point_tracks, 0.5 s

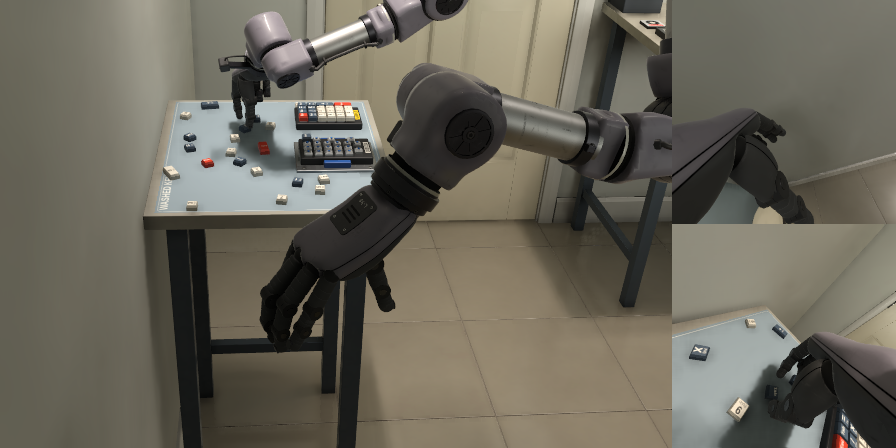R -180 -215 1660, -4 86 51, -36 -49 80, 18, tips 15 23 125, 23 70 126, 5 44 74, -11 40 66, -27 38 59. L -5 85 807, -4 86 51, 94 -15 32, 96, tips 15 12 123, 26 -105 124, 5 -106 125, -16 -106 122, -40 -102 103. Base. Camera 700, 4 -86 -51
0: (244.0, 57.9, 1.599)
1: (247.7, 119.3, 1.645)
2: (242.5, 111.9, 1.676)
3: (0.015, 0.023, 0.125)
4: (0.023, 0.070, 0.126)
5: (0.005, 0.044, 0.074)
6: (-0.011, 0.040, 0.066)
7: (-0.027, 0.038, 0.059)
10: (333.9, 203.3, 0.746)
11: (384.3, 300.1, 0.826)
12: (272.4, 321.9, 0.789)
13: (0.015, 0.012, 0.123)
14: (0.026, -0.105, 0.124)
15: (0.005, -0.106, 0.125)
16: (-0.016, -0.106, 0.122)
17: (-0.040, -0.102, 0.103)
base: (0.000, 0.000, 0.000)

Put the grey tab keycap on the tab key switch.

0: (244.2, 65.1, 1.607)
1: (247.2, 124.9, 1.657)
2: (243.4, 119.6, 1.679)
3: (0.015, 0.030, 0.125)
4: (0.022, 0.060, 0.125)
5: (0.005, 0.043, 0.073)
10: (333.9, 203.4, 0.746)
11: (384.3, 300.1, 0.826)
12: (272.4, 322.0, 0.789)
